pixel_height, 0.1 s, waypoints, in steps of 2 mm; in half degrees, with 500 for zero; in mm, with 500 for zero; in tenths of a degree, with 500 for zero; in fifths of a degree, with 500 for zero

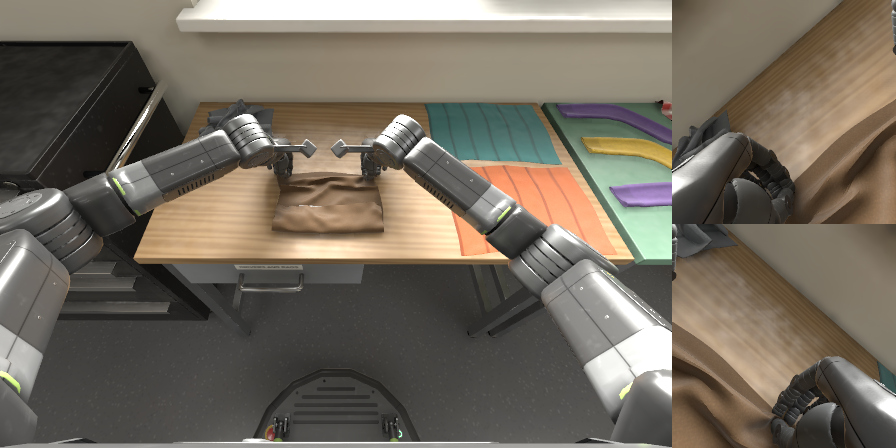R 79 542 510, -3 100 1, -9 -1 100, 0, tips 16 43 121, 21 58 124, 4 59 124, -12 57 121, -28 60 109. L -123 543 510, 3 100 0, -9 1 -100, 0, tips 16 -50 118, 20 -58 123, 4 -60 123, -12 -61 122, -27 -64 109. Base. Head 0 52. Camera 1336, 0 83 56, 100 0 0

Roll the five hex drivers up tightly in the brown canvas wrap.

R368177394499500500499t502515494i499490497m500495499r500498500l500499500 L284177394499500500500t502489494i500509497m500503500r500502500l500502500 E499500
